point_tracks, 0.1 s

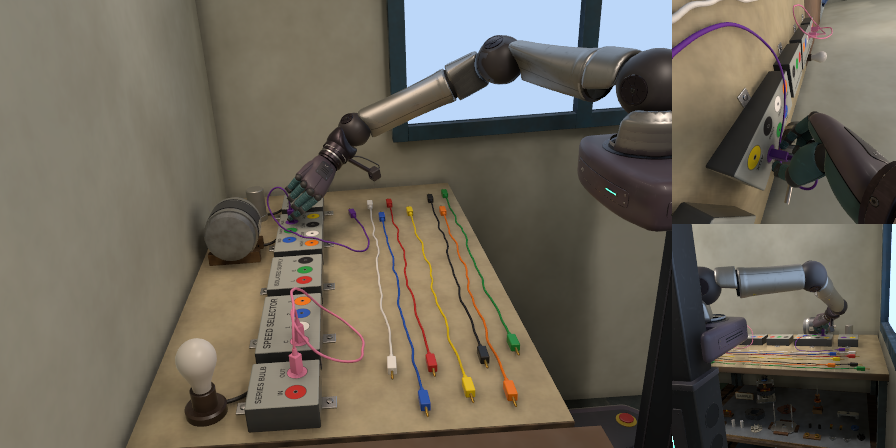R -95 -25 1371, -66 66 37, -11 40 -91, 11, tips 15 28 124, 15 65 126, 7 43 73, -10 40 64, -22 40 57. Base. Camera 580, -8 -91 -40
0: (327.8, 175.2, 1.327)
1: (294.0, 209.3, 1.385)
2: (291.7, 214.6, 1.357)
3: (0.015, 0.028, 0.124)
4: (0.015, 0.065, 0.126)
5: (0.007, 0.043, 0.073)
6: (-0.010, 0.040, 0.064)
7: (-0.022, 0.040, 0.057)
base: (0.000, 0.000, 0.000)

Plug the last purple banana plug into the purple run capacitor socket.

0: (332.3, 164.4, 1.316)
1: (298.7, 199.1, 1.376)
2: (296.0, 204.1, 1.348)
5: (0.006, 0.043, 0.074)
6: (-0.010, 0.040, 0.065)
7: (-0.021, 0.039, 0.059)
